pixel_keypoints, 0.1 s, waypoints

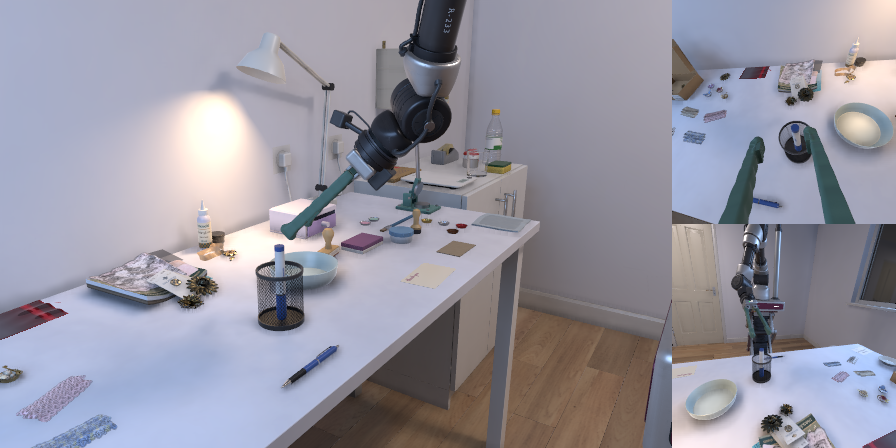R -57 -2 891, -68 62 39, 29 -26 92, 60. Camera 444, 0 -96 -29

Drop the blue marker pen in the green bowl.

R505446525448527531468507527
